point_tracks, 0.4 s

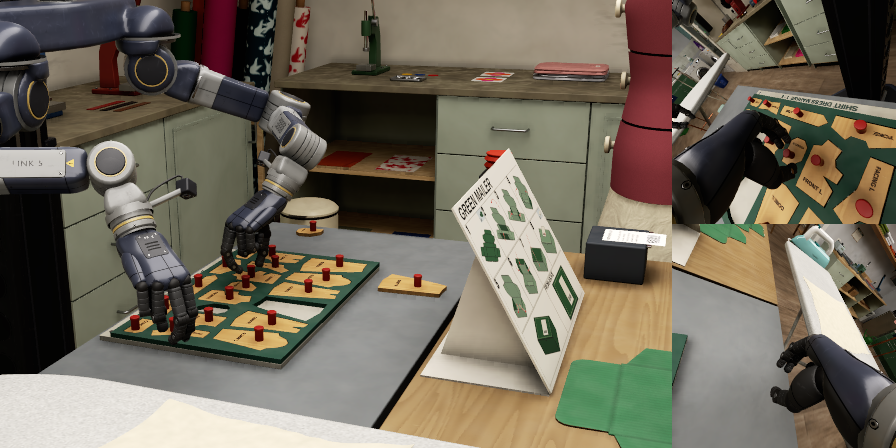R -229 145 1266, 1 96 29, 63 22 -74, 30, tips 15 24 124, 24 69 125, 6 69 125, -10 40 66, -22 39 60. L -163 71 1688, 0 96 29, 83 -16 53, 31, tips 15 -24 124, 24 -69 125, 6 -69 126, -10 -40 65, -21 -39 59. Base. Camera 612, -1 -96 -29
0: (164.5, 245.0, 1.231)
1: (161.0, 321.9, 1.285)
2: (179.0, 332.9, 1.247)
3: (0.015, 0.024, 0.124)
4: (0.024, 0.069, 0.125)
5: (0.006, 0.069, 0.125)
6: (-0.010, 0.040, 0.066)
7: (-0.022, 0.039, 0.060)
10: (244.8, 199.0, 1.652)
11: (258.6, 259.1, 1.701)
12: (234.3, 264.2, 1.674)
13: (0.015, -0.024, 0.124)
14: (0.024, -0.069, 0.125)
15: (0.006, -0.069, 0.126)
16: (-0.010, -0.040, 0.065)
17: (-0.021, -0.039, 0.059)
base: (0.000, 0.000, 0.000)

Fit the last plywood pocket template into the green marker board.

0: (164.7, 244.6, 1.232)
1: (161.1, 321.5, 1.285)
2: (179.1, 332.5, 1.248)
6: (-0.010, 0.040, 0.065)
7: (-0.021, 0.039, 0.060)
10: (264.9, 178.9, 1.740)
11: (278.5, 237.2, 1.784)
12: (253.9, 240.3, 1.766)
13: (0.015, -0.025, 0.125)
14: (0.024, -0.070, 0.126)
